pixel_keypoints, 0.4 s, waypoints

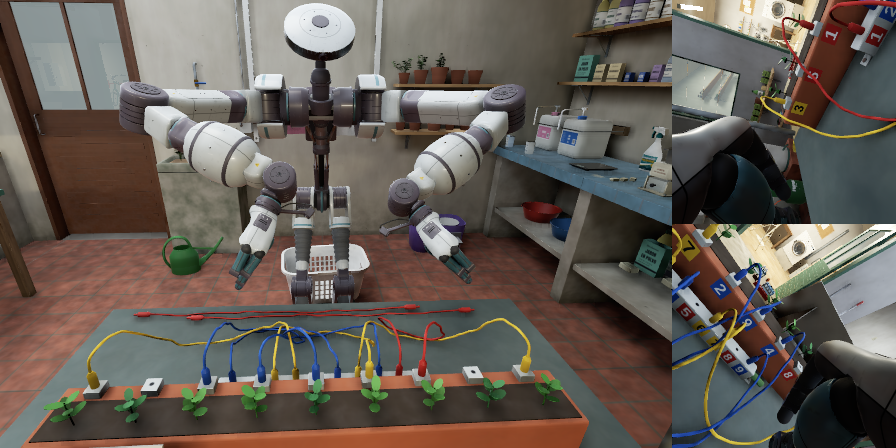R -221 128 804, -45 85 26, -2 28 -96, 3, tips 21 41 153, 24 75 155, 8 55 93. L 325 128 870, 66 71 25, -12 -23 97, 3, tips 22 -41 154, 24 -74 155, 9 -54 93. Base. Camera 602, 0 -92 -39

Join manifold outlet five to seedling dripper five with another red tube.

R405550612373591585371596595t500500500i500500500m500500500 L587576599619604587624612581t500501500i500500500m500500500 B500500500
